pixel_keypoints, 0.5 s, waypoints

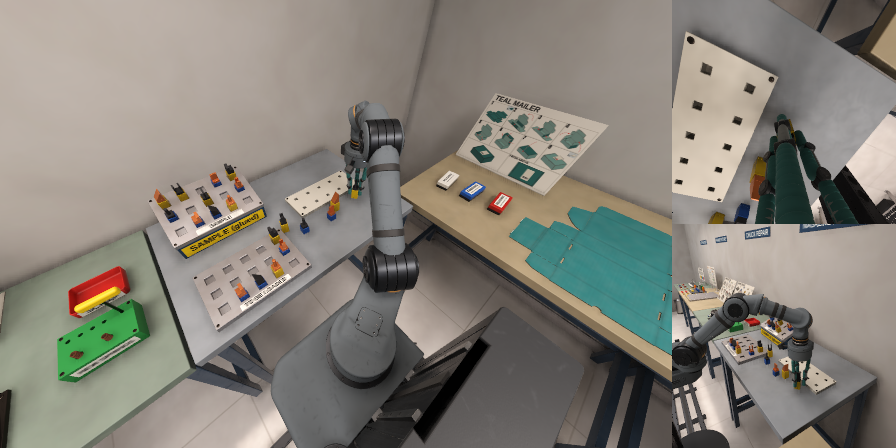R 80 -141 924, 0 65 76, 95 -24 21, 30. Base. Camera 652, 0 -66 -75

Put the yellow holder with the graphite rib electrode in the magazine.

R512385378507431391516427392
